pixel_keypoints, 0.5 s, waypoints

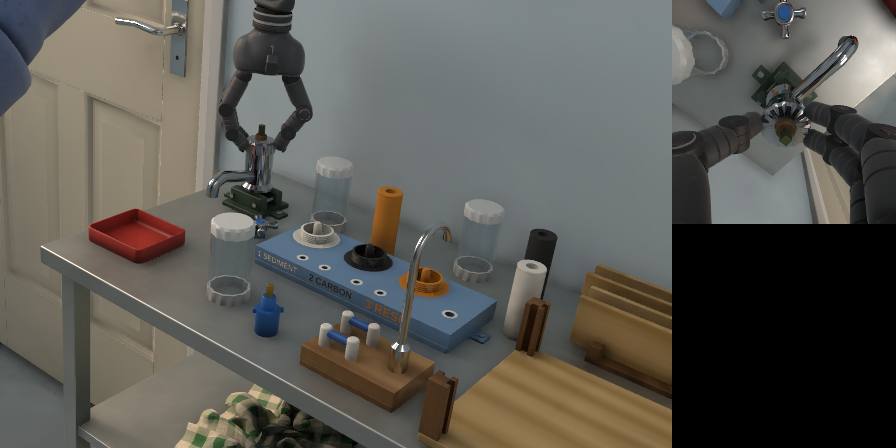R -120 -140 1442, -12 90 41, -99 -8 -10, 38, tips 0 -31 176, 15 29 177, -15 30 177. Camera 1425, 11 -90 -42

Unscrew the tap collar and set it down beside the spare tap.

R430260501432363512416372492t500535484i500474491m500472490
